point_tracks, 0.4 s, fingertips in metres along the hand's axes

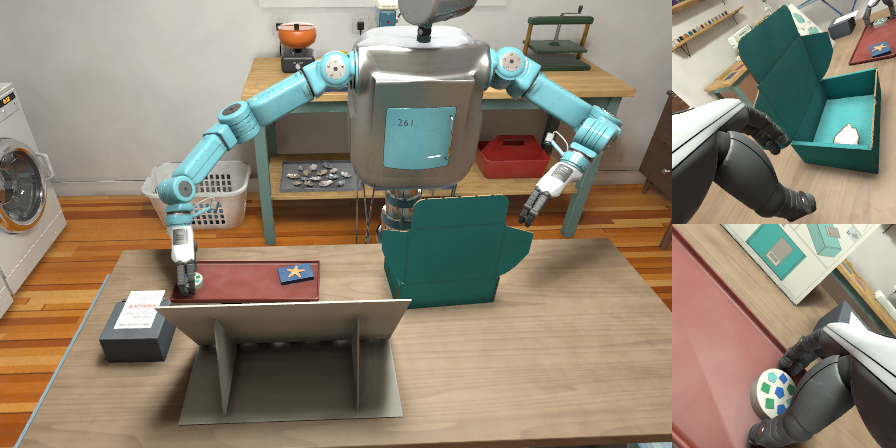R -361 136 1191, 0 82 57, 13 56 -82, 72, tips 15 3 125, 21 90 126, 4 90 125. L 464 -23 1133, -25 77 59, 63 -34 70, 60, tips 15 -9 125, 21 -84 125, 4 -84 125. Base. Camera 1592, 0 -82 -57
0: (182.2, 238.9, 1.123)
1: (193.1, 265.7, 1.228)
2: (188.9, 289.8, 1.153)
3 thumb: (0.015, 0.003, 0.125)
4 index: (0.021, 0.090, 0.126)
5 middle: (0.004, 0.090, 0.125)
10: (555.8, 171.5, 1.062)
11: (535.3, 208.1, 1.161)
12: (523.7, 218.9, 1.106)
13 thumb: (0.015, -0.009, 0.125)
14 index: (0.021, -0.084, 0.125)
15 middle: (0.004, -0.084, 0.125)
base: (0.000, 0.000, 0.000)

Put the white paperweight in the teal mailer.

0: (182.3, 239.6, 1.124)
1: (193.0, 266.8, 1.228)
2: (189.0, 289.8, 1.157)
3 thumb: (0.015, 0.006, 0.125)
4 index: (0.021, 0.088, 0.126)
5 middle: (0.004, 0.086, 0.125)
13 thumb: (0.015, -0.010, 0.124)
